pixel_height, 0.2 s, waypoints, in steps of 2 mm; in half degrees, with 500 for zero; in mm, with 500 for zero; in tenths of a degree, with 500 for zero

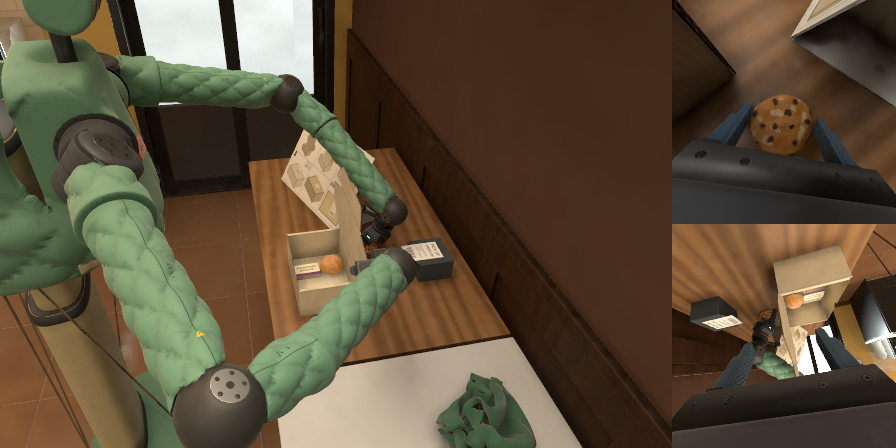R 99 841 908, -16 66 73, -98 0 -21, 84. L 111 1079 1282, -36 88 30, 64 0 77, 87. Base. Camera 1895, 1 61 79, 100 -1 0

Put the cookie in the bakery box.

R370266527 L364243408500500500496 B500500500
